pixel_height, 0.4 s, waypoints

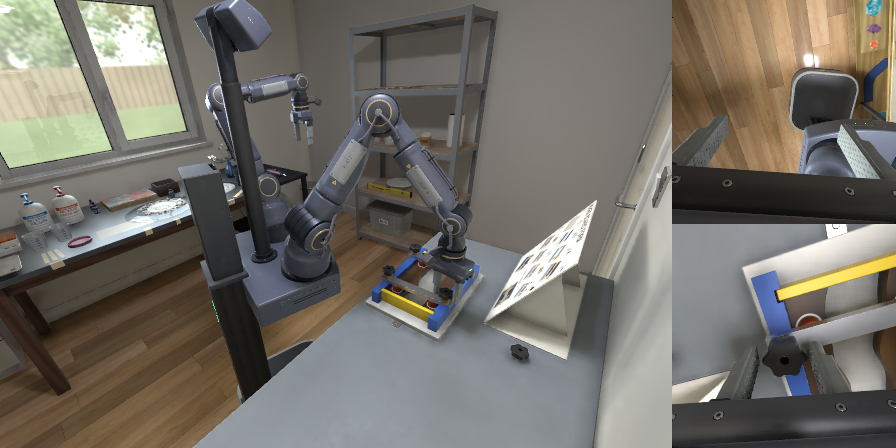R 270 559 661, 0 100 0, -60 0 80, 50. L -151 239 1315, 0 100 0, 52 0 -86, 110. Base. Camera 653, -3 44 90, 100 6 0

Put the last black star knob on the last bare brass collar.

R447287114500491499500 L303139414500500500500 B500500500
